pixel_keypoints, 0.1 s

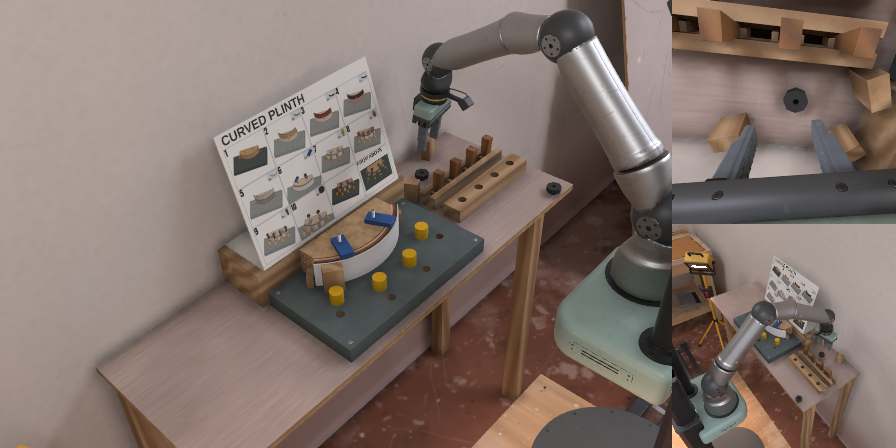R 228 -209 1828, -3 74 68, -55 55 -62, 53. Base. Camera 1958, -7 -78 -63

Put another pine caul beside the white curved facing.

R600301528599351527587372527 B500500500
